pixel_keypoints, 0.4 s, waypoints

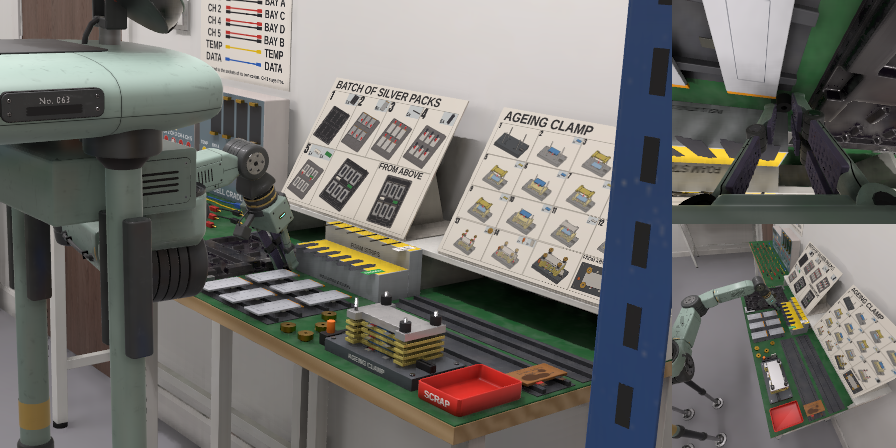R -98 70 2228, 29 78 56, -74 -18 65, 16. Base. Camera 1424, 4 -97 -23

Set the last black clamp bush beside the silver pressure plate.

R420431471445507474434502472 B500500500
